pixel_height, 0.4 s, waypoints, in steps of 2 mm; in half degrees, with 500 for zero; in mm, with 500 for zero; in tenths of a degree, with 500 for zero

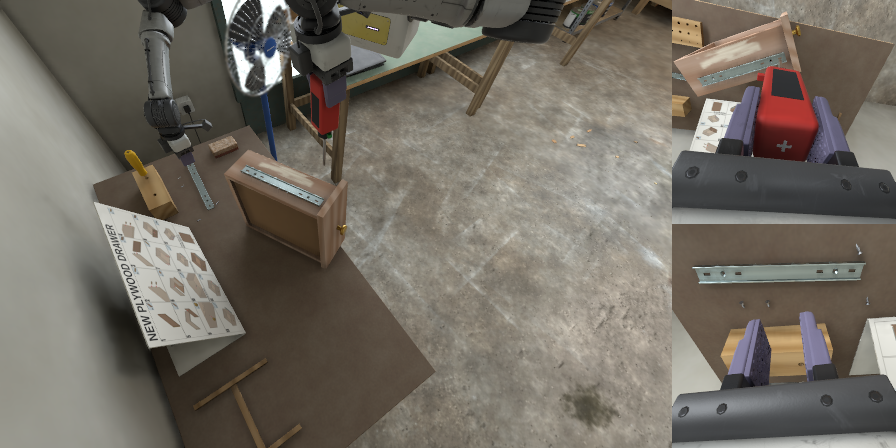R -457 768 725, 0 100 1, 65 0 -76, 30. L 1 338 494, 15 99 9, 57 -1 -82, 42. Base. Camera 1700, 4 85 53, 100 -5 0

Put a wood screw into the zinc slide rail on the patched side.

R175178414500500500500 L326087682500500500490 B500500500
